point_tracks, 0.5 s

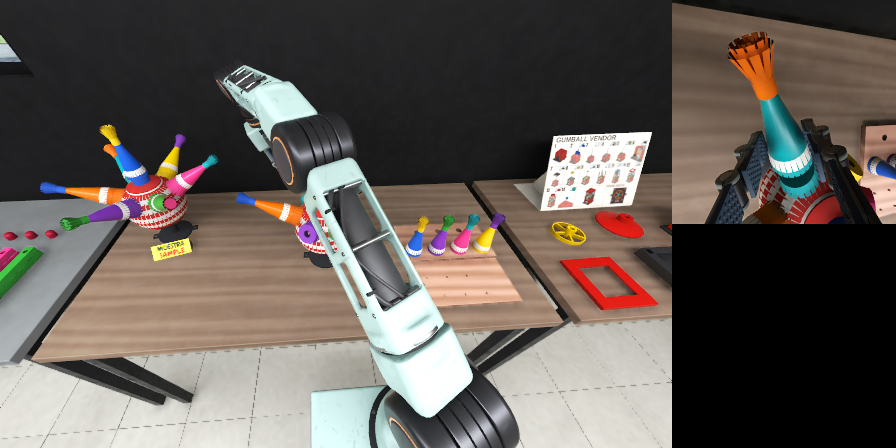R -130 -167 764, 31 51 80, 87 -49 -3, 43. Base. Camera 661, 0 -70 -71
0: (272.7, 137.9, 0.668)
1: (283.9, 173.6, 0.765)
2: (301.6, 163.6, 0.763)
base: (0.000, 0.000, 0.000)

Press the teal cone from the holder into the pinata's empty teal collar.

0: (272.2, 140.1, 0.668)
1: (283.3, 175.3, 0.766)
2: (300.4, 165.3, 0.766)
